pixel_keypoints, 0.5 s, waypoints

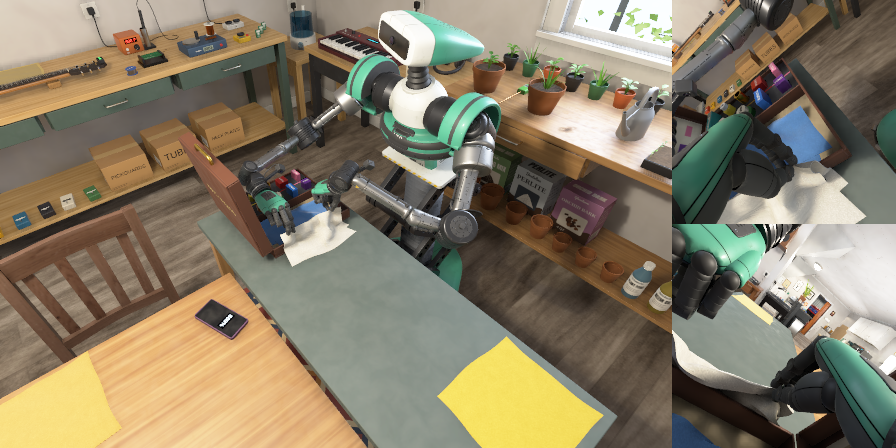R -141 17 1234, 35 89 27, 51 6 -86, 0, tips 15 41 126, 23 52 126, 5 51 126, -10 42 56, -22 42 51. L -15 -54 1311, 5 73 69, 62 52 -59, 0, tips 14 -41 123, 23 -52 126, 6 -51 125, -10 -43 56, -22 -42 51. Base. Camera 1717, -4 -73 -68

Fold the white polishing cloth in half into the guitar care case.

R431448524444500525447501526t503530487i497485494m499485492r500500500l501498501 L484425528488471526485467526t505478490i497514494m499511494r500500500l500500500 B500500500
